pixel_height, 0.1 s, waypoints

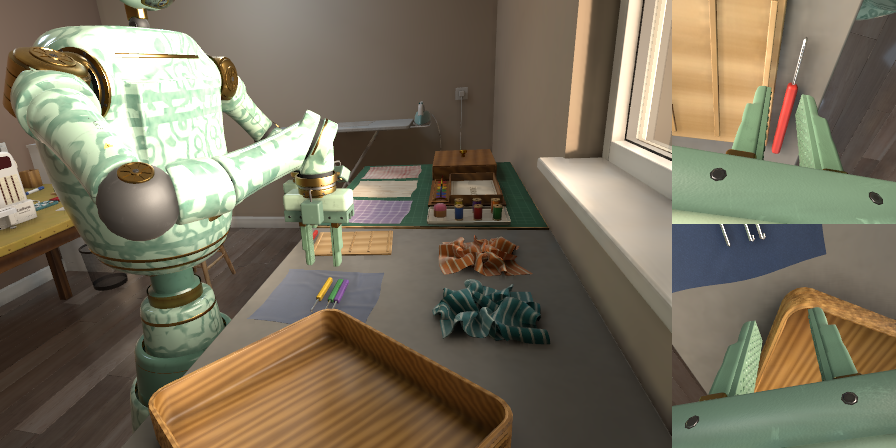R -47 304 705, -1 100 0, 96 0 -28, 39. L -107 385 1144, 0 100 0, -97 0 22, 22. Base. Camera 454, -3 33 95, 100 8 0

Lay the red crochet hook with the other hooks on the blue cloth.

R323256151500502500500 L308222057501505500500 B500500500
